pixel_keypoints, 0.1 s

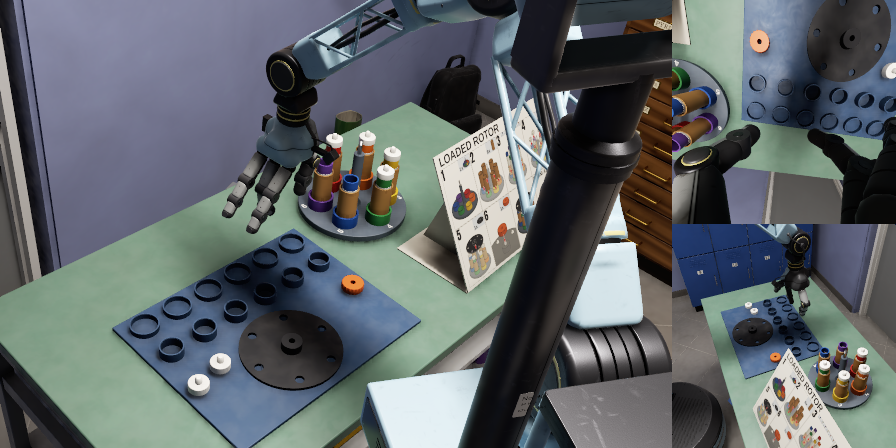R -98 -54 1563, -12 76 64, -62 45 -65, 64, tips 0 -45 176, 30 124 157, 0 43 178, -30 124 157. Camera 2007, 10 -78 -62

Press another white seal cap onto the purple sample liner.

R444402481452462485426497478t500500500i500500500m500500500r500500500
